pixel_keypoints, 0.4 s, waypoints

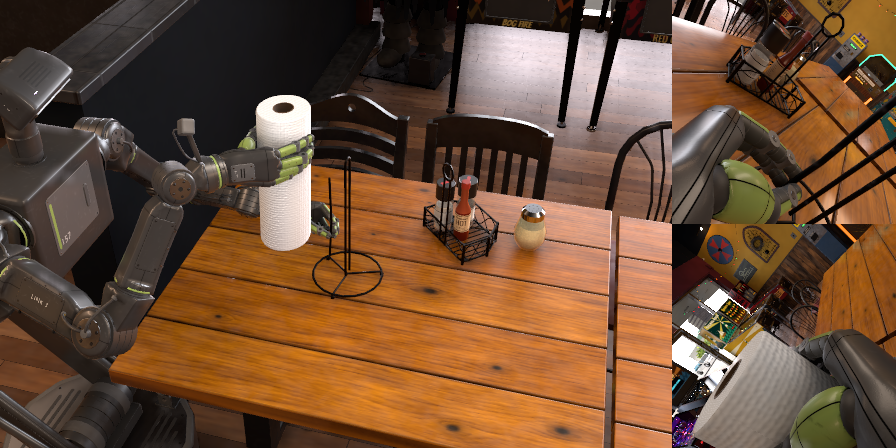R -98 -161 1478, 42 -54 73, 91 25 -34, 89, tips 14 -4 125, 20 100 125, 4 99 126, -12 100 122, -28 96 106. L -15 21 1941, 57 62 -55, -82 35 -45, 0, tips 15 -39 124, 23 -54 125, 6 -55 124, -10 -43 56, -22 -41 51. Camera 1259, -1 -80 -60

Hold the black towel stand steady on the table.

R438344520448295517493311519t501518502i500488502m500497500r499498500l499499501 L466466500490513501495510500t502480492i498510496m499508496r500501500l500500500
